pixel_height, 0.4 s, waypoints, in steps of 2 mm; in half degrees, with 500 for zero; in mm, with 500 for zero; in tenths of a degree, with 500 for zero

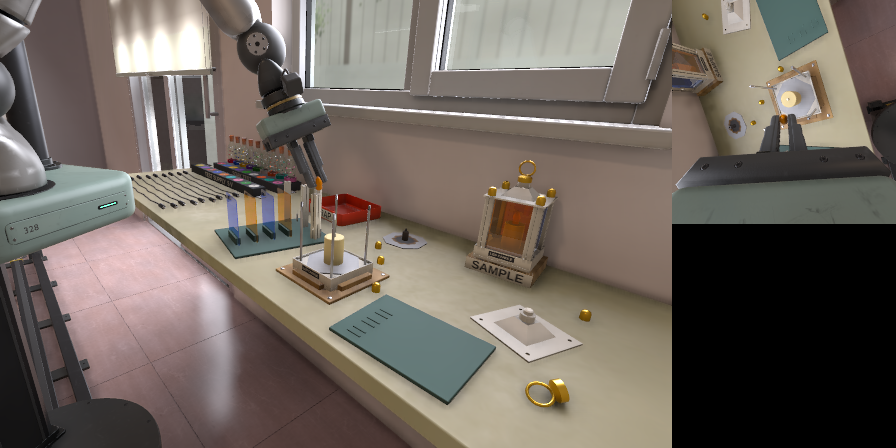R -29 135 618, 42 90 -9, -82 34 -46, 11. Base. Camera 1052, 2 33 94, 100 -5 0

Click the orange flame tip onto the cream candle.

R329182456450484502489 B500500500
